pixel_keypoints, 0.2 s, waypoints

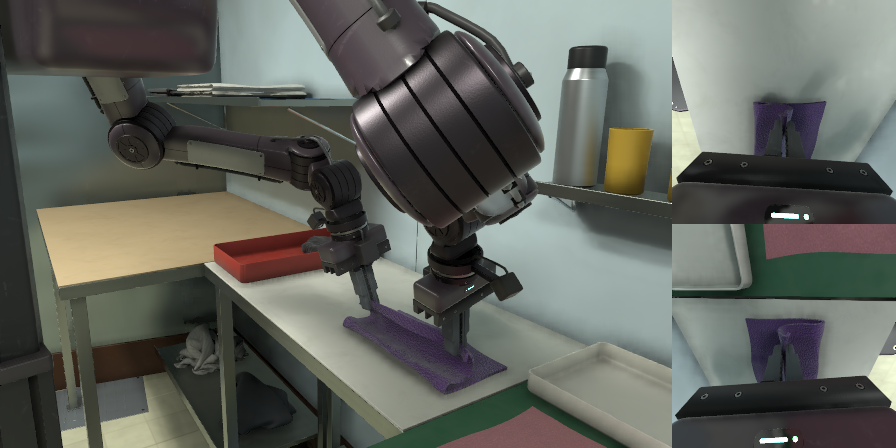R 168 167 742, 11 88 47, -80 36 -48, 4. L 57 130 898, 28 93 24, 80 -36 48, 5. Base. Camera 388, 0 -97 -24

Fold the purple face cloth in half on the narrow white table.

R619570507625671504615680507 L515515505539608504531616506 B500501500
